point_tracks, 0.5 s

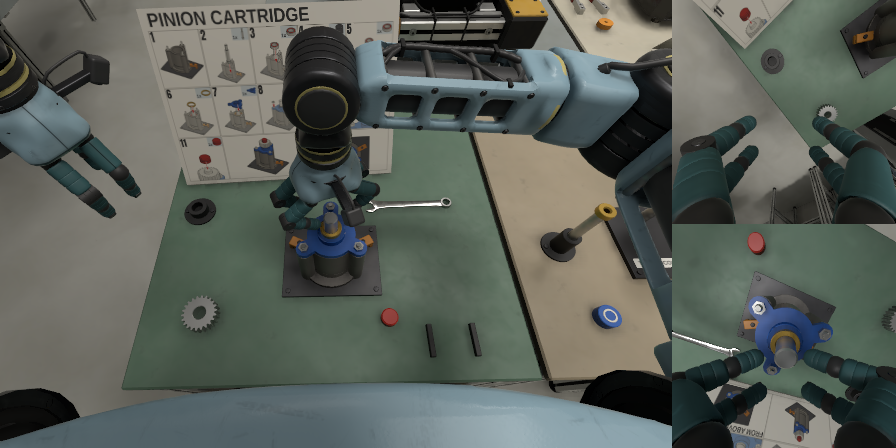R -14 -15 478, 0 49 87, -91 35 -20, 33, tips 19 -25 110, 19 25 109, -19 24 109, -19 -24 109. L -295 -50 406, 0 50 87, 81 50 -29, 57, tips 19 37 131, 19 -36 131, -19 -37 131, -19 37 131. Base. Camera 544, 0 -49 -87
0: (323.5, 158.1, 0.374)
1: (342.3, 206.4, 0.484)
2: (308.9, 218.9, 0.473)
3: (0.019, -0.025, 0.110)
4: (0.019, 0.025, 0.109)
5: (-0.019, 0.024, 0.109)
6: (-0.019, -0.024, 0.109)
10: (16.5, 104.5, 0.302)
11: (117.7, 197.7, 0.395)
12: (80.1, 168.7, 0.417)
13: (0.019, 0.037, 0.131)
14: (0.019, -0.036, 0.131)
15: (-0.019, -0.037, 0.131)
16: (-0.019, 0.037, 0.131)
base: (0.000, 0.000, 0.000)

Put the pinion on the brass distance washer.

0: (321.3, 112.5, 0.317)
1: (343.2, 179.0, 0.426)
2: (305.2, 192.5, 0.416)
4: (0.019, 0.025, 0.110)
5: (-0.019, 0.025, 0.110)
6: (-0.019, -0.025, 0.109)
10: (16.3, 104.7, 0.301)
11: (117.5, 197.9, 0.394)
12: (79.7, 168.7, 0.417)
14: (0.019, -0.037, 0.131)
